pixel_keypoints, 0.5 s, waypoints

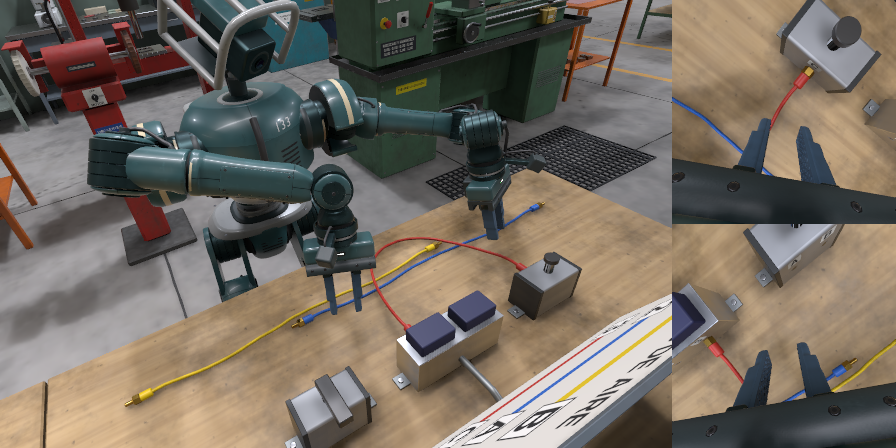R 16 137 692, 12 92 36, -99 13 -1, 30. L 321 9 818, 30 85 44, -57 53 -63, 30. Base. Camera 632, -9 -80 -59

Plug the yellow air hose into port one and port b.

R394570459411671451387656484 L611425530625506540619485549
